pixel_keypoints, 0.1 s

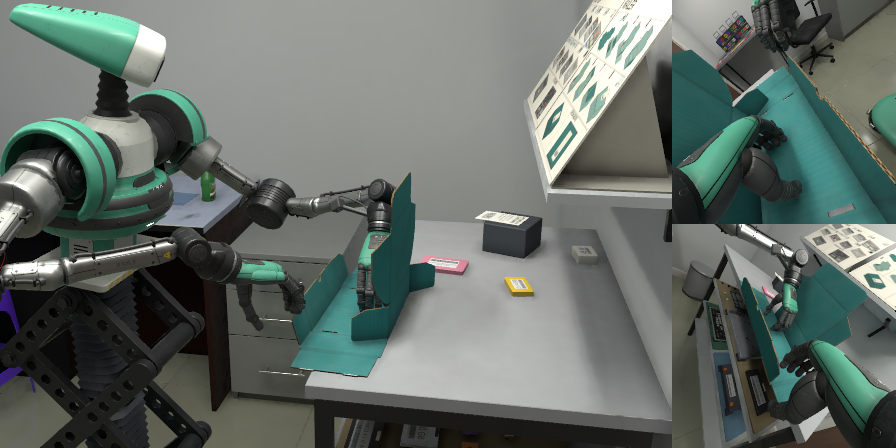R -111 162 1347, 26 88 39, 78 -43 46, 52, tips 15 14 124, 21 80 126, 4 81 125, -13 81 121, -27 83 110. L 66 153 1554, -2 95 30, 20 -29 94, 62, tips 14 -8 124, 21 -85 125, 4 -85 125, -12 -86 121, -28 -88 109. Base. Camera 636, -1 -95 -30

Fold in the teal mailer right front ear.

R413536503411639499441610511t500500500r500500500l500500500 L533534501534602504527629501t499501500i500499500m501494502r500500500l500500500 B500500500
